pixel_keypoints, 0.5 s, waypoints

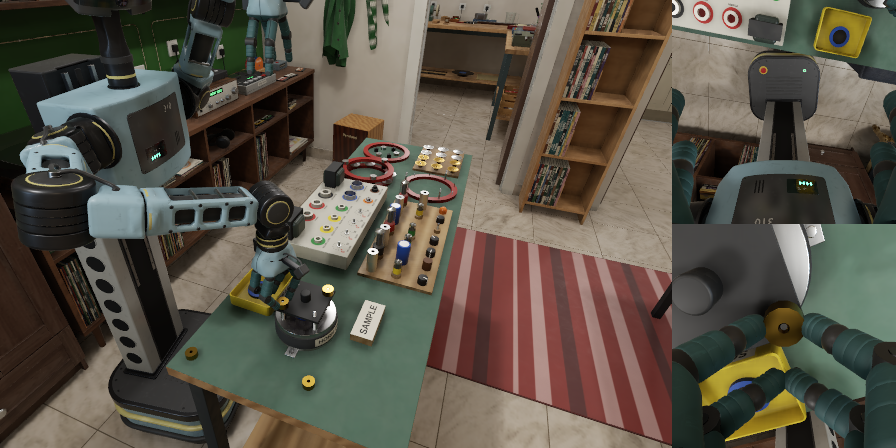R -124 149 806, -3 83 55, -66 40 -64, 18, tips 18 -17 131, 19 17 131, -19 7 127, -19 -6 127. L -134 -337 800, -3 83 56, -19 54 -82, 112, tips 19 66 131, 19 -66 131, -19 -66 131, -19 66 131. Base. Camera 680, 3 -83 -56

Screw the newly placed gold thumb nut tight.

R441534506455599500433607512t500494500i500505500m500507501r500492501 L430156500 B500500500
